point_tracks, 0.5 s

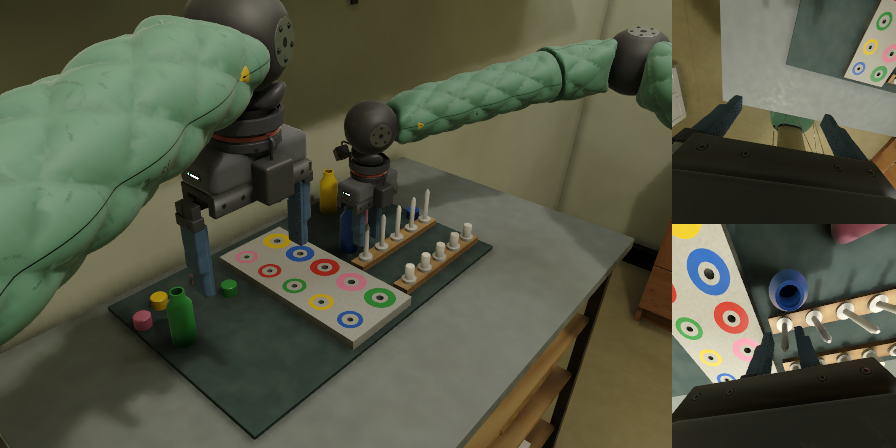R 55 20 1012, -1 86 52, 68 -37 63, 30. L -81 31 546, -1 86 51, 67 -37 64, 110. Base. Camera 610, 1 -86 -51
0: (367.7, 174.8, 0.950)
1: (356.2, 239.3, 0.997)
2: (373.9, 228.8, 1.028)
10: (244.3, 140.5, 0.484)
11: (300.1, 229.1, 0.587)
12: (198.7, 283.6, 0.504)
base: (0.000, 0.000, 0.000)

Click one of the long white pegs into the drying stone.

0: (367.3, 191.1, 0.967)
1: (355.8, 253.7, 1.013)
2: (373.3, 243.0, 1.044)
10: (243.7, 140.7, 0.484)
11: (299.7, 229.3, 0.587)
12: (198.2, 283.9, 0.504)
